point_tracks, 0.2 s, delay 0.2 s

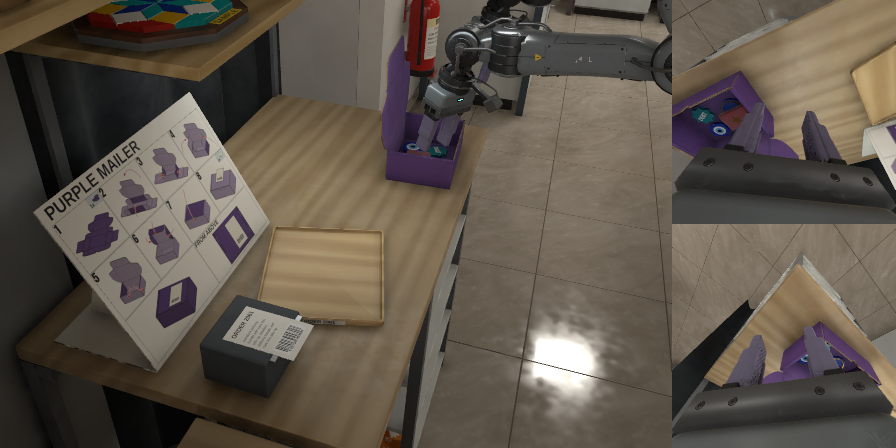R 336 -368 1574, -21 76 62, 53 62 -58, 50. L 197 -168 1307, -21 76 61, -77 26 -59, 51. Base. Camera 771, 1 -81 -58
0: (491.6, 23.9, 1.500)
1: (464.5, 63.8, 1.595)
2: (483.4, 78.0, 1.554)
10: (452.1, 86.5, 1.234)
11: (420.8, 142.9, 1.287)
12: (444.7, 136.4, 1.328)
base: (0.000, 0.000, 0.000)

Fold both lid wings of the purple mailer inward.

10: (452.1, 86.4, 1.234)
11: (420.8, 142.8, 1.287)
12: (444.6, 136.3, 1.328)
base: (-0.003, 0.008, 0.076)
